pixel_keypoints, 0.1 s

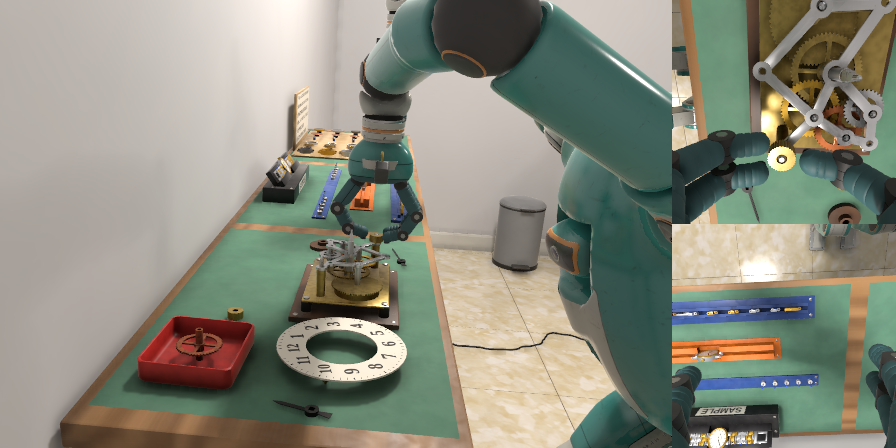R 116 -223 1224, -5 95 29, -8 29 -95, 126, tips 0 -75 146, 12 74 147, -12 74 147. L 57 22 912, -5 95 30, -99 -8 8, 20, tips 0 19 129, 12 -18 131, -12 -18 130. Base. Camera 355, 5 -95 -30

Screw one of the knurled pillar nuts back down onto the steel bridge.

R563233500558322500559334500 L544400499524524488552520510t500500500i500500500m500500501 B500500500
